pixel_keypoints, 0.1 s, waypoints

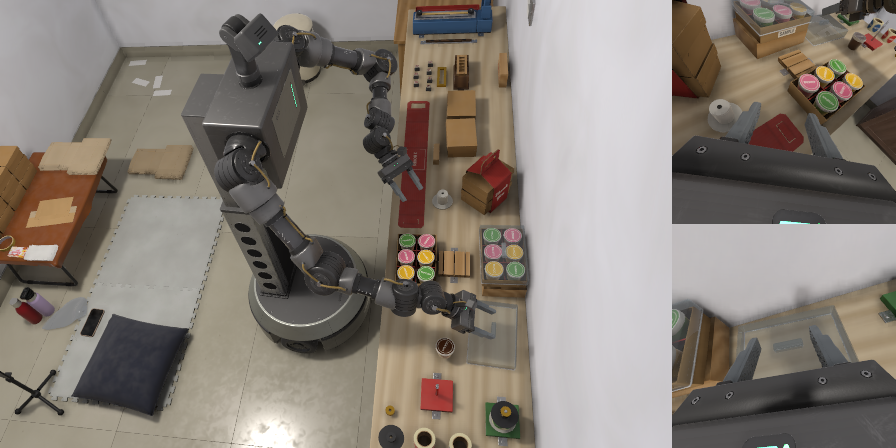R 450 290 1641, 87 40 29, -20 82 -54, 69. L 254 -107 1896, 56 83 4, -79 55 -26, 63. Camera 2461, -13 -57 -81

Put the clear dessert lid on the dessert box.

R620626502654629500652666503 L554407500564461500583441500
